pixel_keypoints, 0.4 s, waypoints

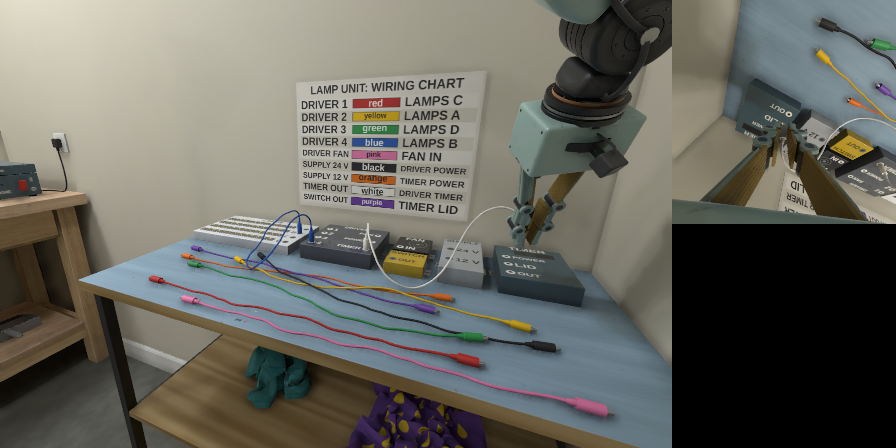R 354 14 574, 14 69 71, -99 11 9, 12. Camera 1155, 0 -96 -29

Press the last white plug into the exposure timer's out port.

R710485526686542542676541541
